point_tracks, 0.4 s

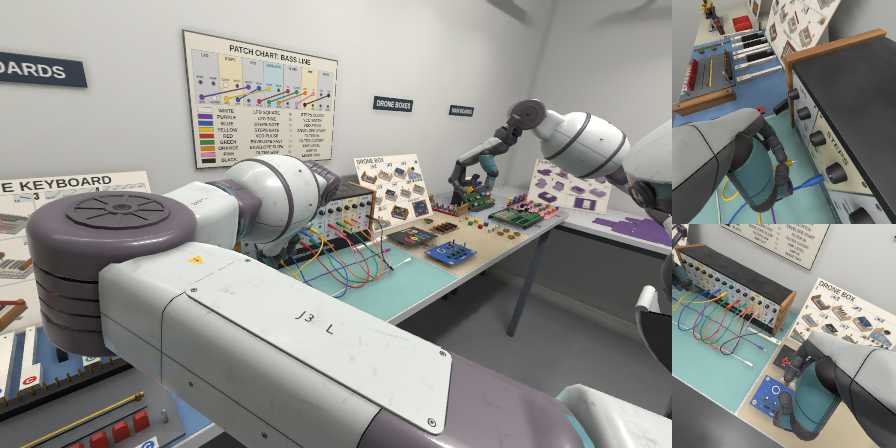R 405 -89 901, -5 99 10, -72 -10 69, 8, tips 24 38 133, 26 78 135, 9 54 93. L -148 101 791, -2 66 75, 74 -49 45, 0, tips 24 -45 134, 28 -68 136, 9 -56 79. Base. Camera 450, 7 -93 -36
0: (473.7, 152.6, 0.890)
1: (474.9, 193.4, 0.892)
2: (465.3, 193.1, 0.911)
3: (0.024, 0.038, 0.133)
4: (0.026, 0.078, 0.135)
5: (0.009, 0.054, 0.093)
10: (272.8, 232.4, 0.701)
11: (282.1, 259.4, 0.796)
12: (275.8, 263.6, 0.787)
13: (0.024, -0.045, 0.134)
14: (0.028, -0.068, 0.136)
15: (0.009, -0.056, 0.079)
base: (0.000, 0.000, 0.000)

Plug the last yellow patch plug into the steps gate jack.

0: (473.8, 152.5, 0.889)
1: (474.9, 193.3, 0.891)
2: (465.5, 193.0, 0.910)
4: (0.026, 0.079, 0.135)
5: (0.009, 0.054, 0.092)
10: (273.1, 232.5, 0.702)
11: (282.2, 259.1, 0.797)
12: (275.8, 263.4, 0.788)
13: (0.025, -0.050, 0.131)
14: (0.029, -0.062, 0.132)
15: (0.008, -0.056, 0.080)
